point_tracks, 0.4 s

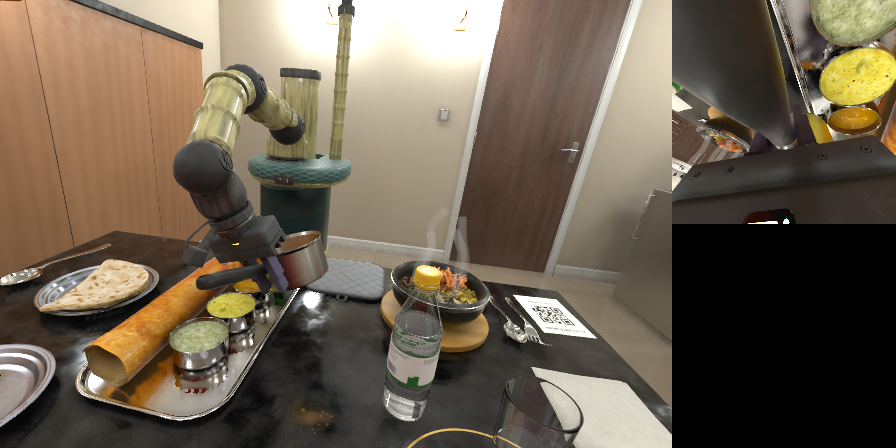R -109 104 556, 35 82 46, -90 15 41, 25. Camera 391, 8 -94 -32
0: (238.2, 226.8, 0.501)
1: (282.9, 282.1, 0.547)
2: (261.5, 284.1, 0.565)

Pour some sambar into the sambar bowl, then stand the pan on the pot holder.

0: (228.8, 225.4, 0.510)
1: (274.5, 277.1, 0.560)
2: (265.3, 279.7, 0.567)
